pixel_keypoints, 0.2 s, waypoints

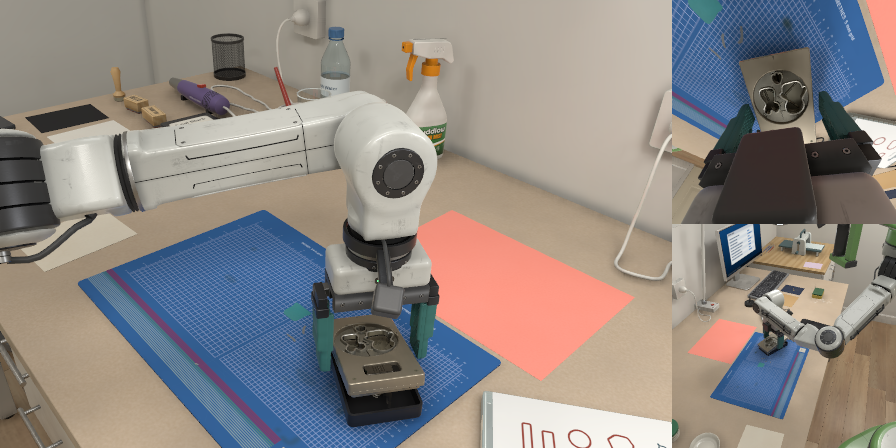R 38 132 653, -2 86 52, 98 -9 19, 94. Camera 1242, 2 -86 -52

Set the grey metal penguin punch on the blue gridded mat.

R542497468481654471587635472
